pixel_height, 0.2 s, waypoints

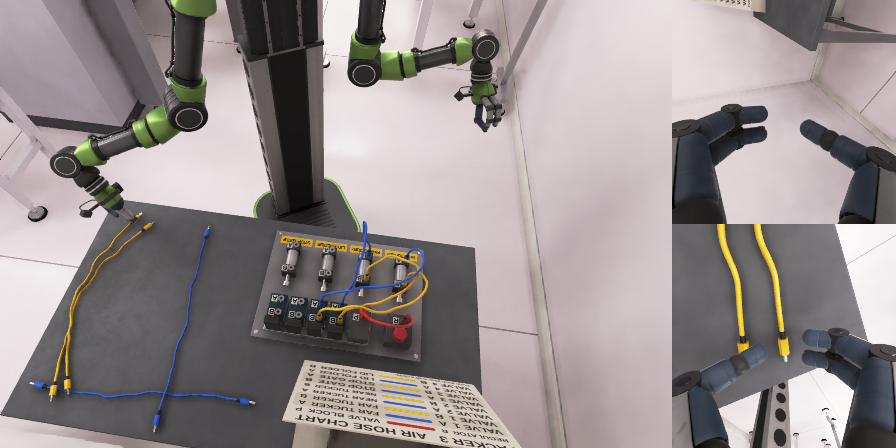R -637 1035 626, 0 100 0, -84 0 55, 32, tips 0 -25 129, 12 25 130, -12 25 131. L 479 828 826, 18 47 -86, 3 88 48, 31, tips 0 24 129, 12 -24 130, -12 -24 130. Base. Camera 1073, 2 86 51, 100 -2 0

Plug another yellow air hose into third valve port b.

R129222008500498500494t500504500i500496500m500496500 L488129246500500500501t500500500i500500500m500500500 B500500500
